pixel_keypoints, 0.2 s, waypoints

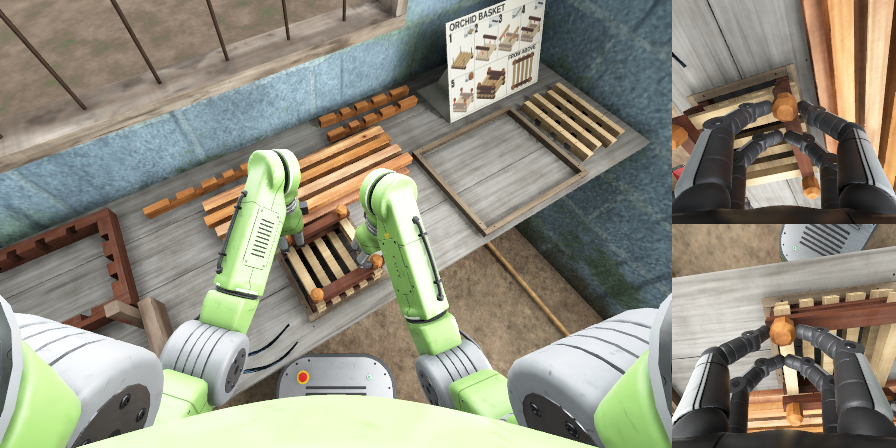R 87 70 745, 0 47 88, -91 37 -20, 24, tips 18 -21 146, 18 19 146, -18 7 141, -18 -6 141. L -107 30 765, 0 47 88, -21 -86 46, 25, tips 19 21 147, 18 -20 146, -18 -8 142, -18 8 142. Base. Head 0 62. Camera 1601, 0 -47 -88

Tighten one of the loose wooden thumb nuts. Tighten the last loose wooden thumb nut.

R545507501545541495533541507t500513495i500480492m500495498r500505498 L448485494457513490454529499t499489496i500511496m500500500r500501500 B500500500 E500500
